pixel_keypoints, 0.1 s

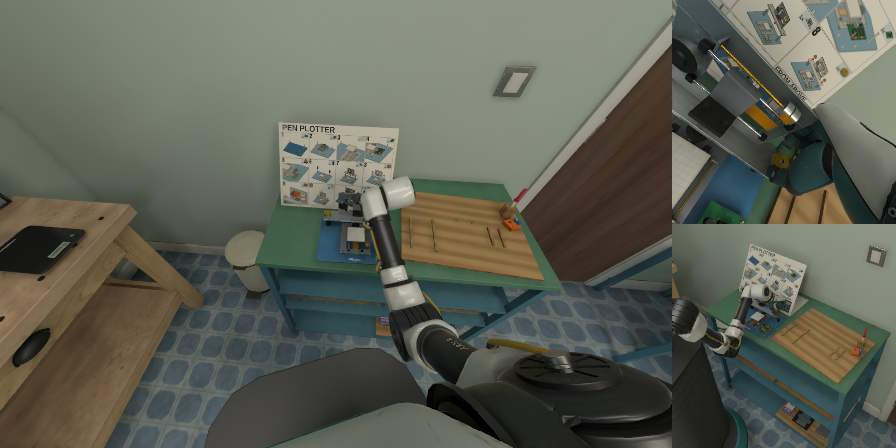R 167 -35 788, 13 62 77, 2 -78 62, 10, tips 17 27 125, 15 59 127, 7 44 68, -10 42 61, -22 40 55. Base. Head -15 48. Camera 655, 1 -65 -76

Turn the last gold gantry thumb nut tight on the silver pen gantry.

R549445504548491499547477507t496496500i503504500m500500503r500500503l500500502 B500500500
